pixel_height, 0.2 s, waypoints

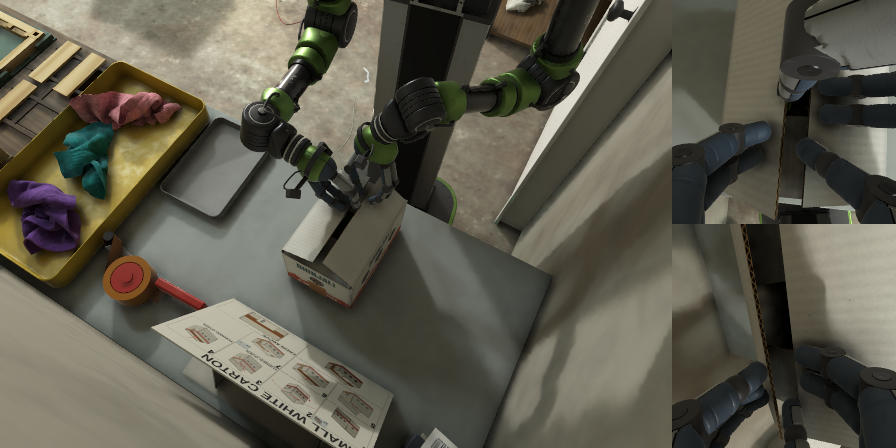R 18 862 467, 57 77 -30, -64 64 43, 22, tips 0 -22 146, 12 16 146, -12 19 146. L 60 864 492, -11 91 -40, -85 13 52, 22, tips 0 18 145, 12 -18 146, -12 -24 147. Base. Camera 1062, -1 90 44, 100 1 0

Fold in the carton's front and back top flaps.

R349206186500500500501t500500499i500501501m500501500 L363194178497501501498t500503501i500499501m500511498 B500500500
